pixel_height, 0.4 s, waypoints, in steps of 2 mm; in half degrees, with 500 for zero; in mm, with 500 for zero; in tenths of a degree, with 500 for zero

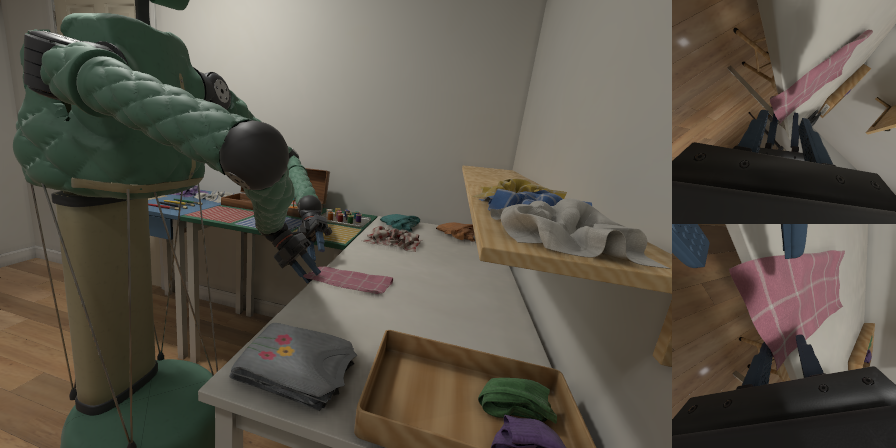R -39 426 1005, 69 66 -31, 60 -76 -27, 34. L -32 393 1114, 21 56 -81, 50 -77 -40, 44. Base. Camera 1213, 2 25 97, 100 -8 0

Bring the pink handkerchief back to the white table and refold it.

R313277389498500500521 L316260397501500500509 B500500500
